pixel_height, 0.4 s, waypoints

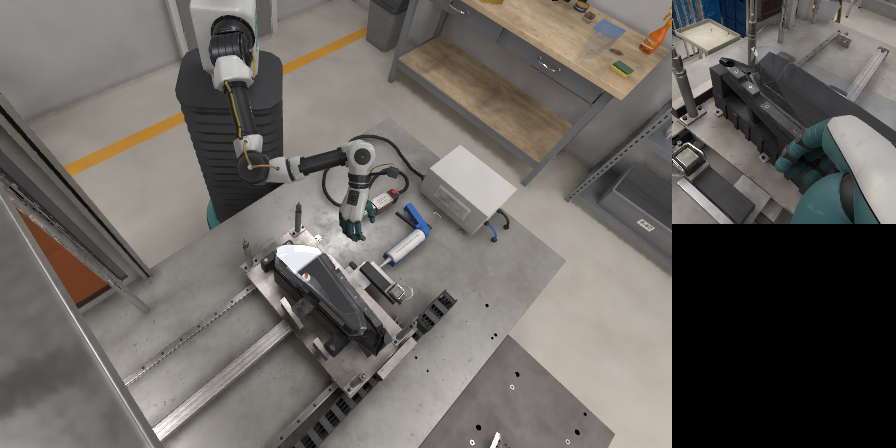R 193 913 522, 41 90 -17, -50 6 -86, 53, tips 15 9 125, 21 75 126, 4 78 125, -13 77 122, -27 77 109. Base. Camera 1182, 10 86 50, 99 -11 0

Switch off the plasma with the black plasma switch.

R370210225505492464483t500514499i500493499m500492499r500496500l500498500 B500500500
